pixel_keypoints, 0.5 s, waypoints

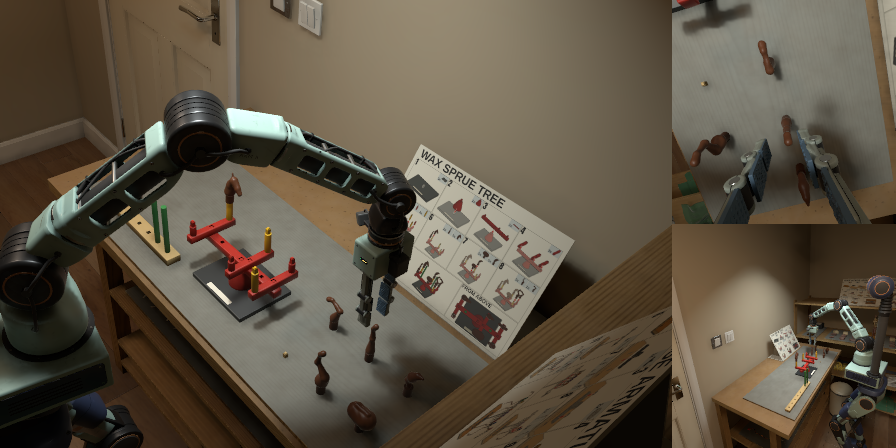R 73 165 1400, -7 77 63, 75 -37 54, 37. Base. Camera 1164, 8 -77 -63

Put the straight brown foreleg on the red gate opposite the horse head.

R539624557522697554542677553 B500500500
